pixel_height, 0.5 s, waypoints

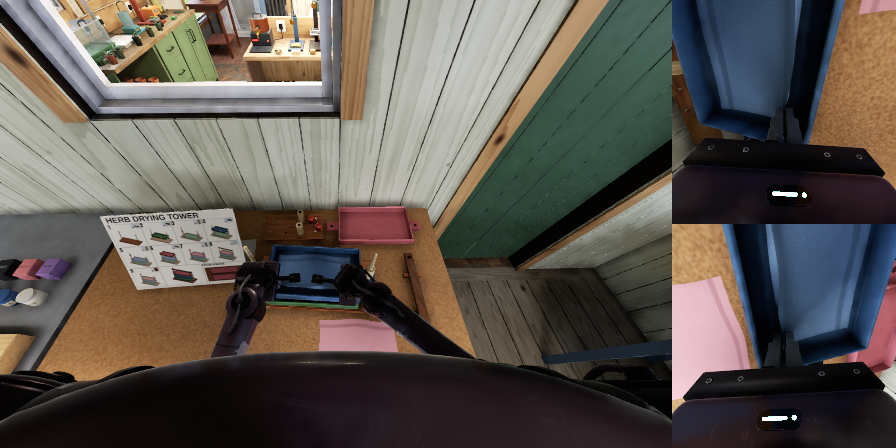R 39 721 256, 1 96 26, 5 -26 96, 5. L -193 721 267, 1 97 26, -5 26 -96, 2. Base. Head 0 54. Camera 843, 0 81 58, 100 0 0

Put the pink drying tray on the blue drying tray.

R346287122500500500511 L276283122500500500514 B500500500
